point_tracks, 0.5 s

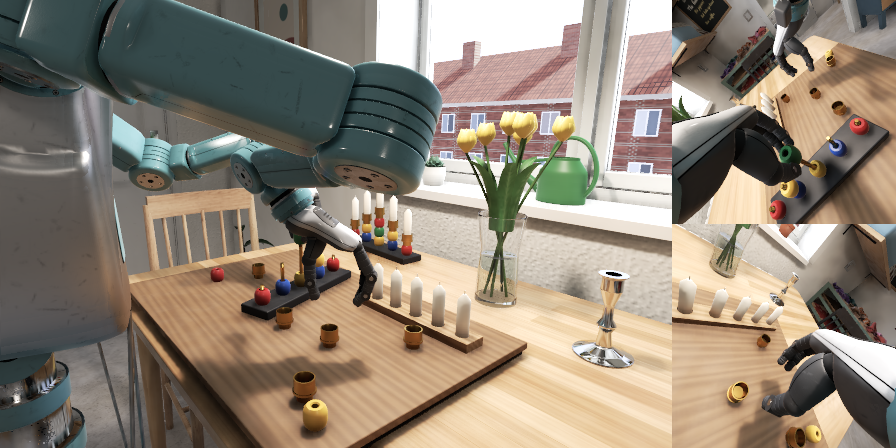R 1 105 658, 1 97 22, 98 4 -20, 52, tips 15 13 124, 24 81 126, 7 80 126. L -72 19 893, 1 98 22, -74 -14 65, 25, tips 15 -26 125, 24 -66 126, 7 -66 125. Base. Camera 374, 0 -97 -23
0: (335.1, 214.6, 0.631)
1: (312.5, 290.5, 0.666)
2: (359.2, 293.9, 0.651)
3: (0.015, 0.013, 0.124)
4: (0.024, 0.081, 0.126)
5: (0.007, 0.080, 0.126)
10: (298.5, 174.0, 0.866)
11: (292.4, 230.8, 0.907)
12: (307.6, 234.2, 0.878)
13: (0.015, -0.026, 0.125)
14: (0.024, -0.066, 0.126)
15: (0.007, -0.066, 0.125)
base: (0.000, 0.000, 0.000)

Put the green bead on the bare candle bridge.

0: (335.1, 214.5, 0.631)
1: (312.4, 290.4, 0.666)
2: (359.4, 293.9, 0.651)
3: (0.015, 0.012, 0.124)
10: (299.3, 202.1, 0.879)
11: (293.6, 256.9, 0.920)
12: (307.8, 261.0, 0.892)
13: (0.015, -0.028, 0.124)
14: (0.024, -0.064, 0.125)
15: (0.007, -0.065, 0.125)
